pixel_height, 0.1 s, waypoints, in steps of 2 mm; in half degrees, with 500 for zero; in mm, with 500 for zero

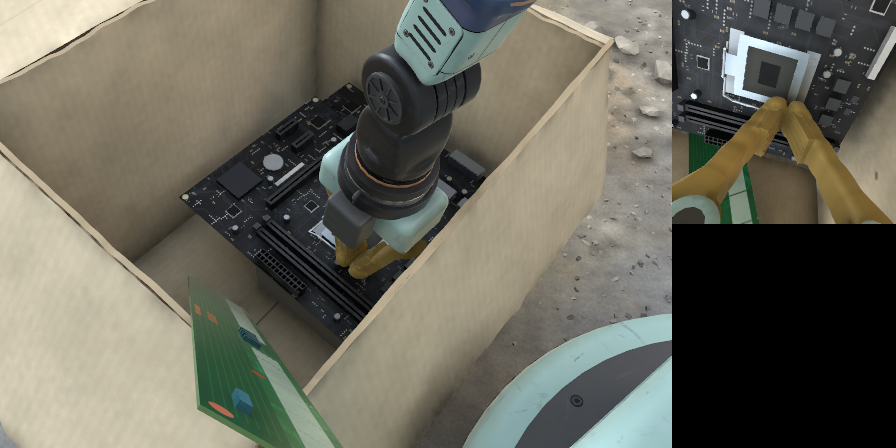R 38 515 342, -10 99 11, 72 15 -68, 0. Camera 653, 3 81 59, 100 -3 0

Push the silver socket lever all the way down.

R359263063500500500500
